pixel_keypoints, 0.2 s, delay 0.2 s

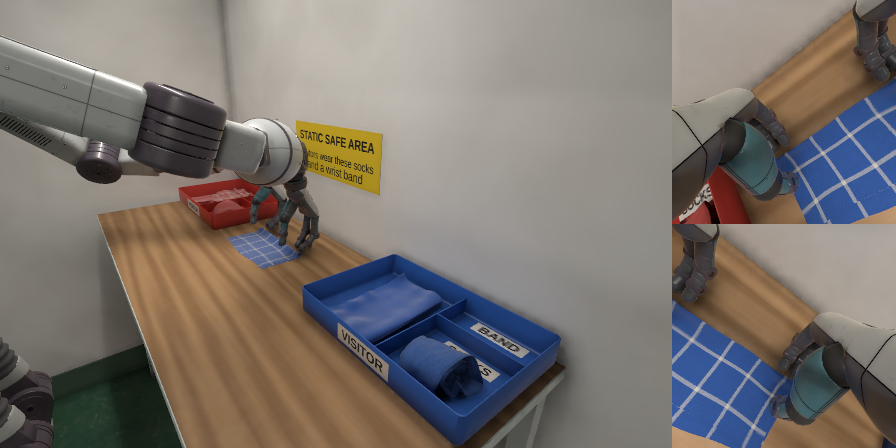R -129 51 1070, -33 94 7, 68 19 70, 42, tips 21 27 153, 30 89 155, 5 89 154. L -244 -9 1220, -37 92 11, -76 -23 -60, 42, tips 21 -27 153, 30 -89 155, 5 -89 155. Base. Camera 477, 1 -93 -36

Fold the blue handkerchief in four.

R471466503450521506464526500t500500500i500500500m500500500 L441444503420490503437497503t500500500i500500500m500501500 B500500500
